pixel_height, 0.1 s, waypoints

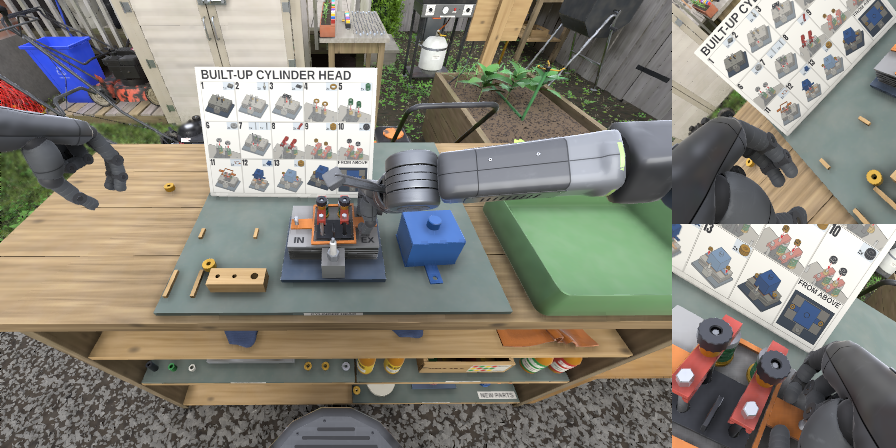R 51 419 392, -18 98 0, 0 0 100, 12, tips 16 28 107, 18 64 108, 7 45 62, -10 43 56, -22 42 51. L -332 254 299, 0 100 0, -26 0 -97, 25, tips 15 -26 124, 24 -67 125, 7 -67 126, -10 -40 66, -22 -39 60. Base. Head 0 45. Camera 495, 0 73 68, 100 0 0

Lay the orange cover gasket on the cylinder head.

R359223074501500491488t500511495i502490495m500500501r500500500l501500500 L101190242500501500501t500500500i500500500m500500500r500500500l500501500 B500500500 E503500
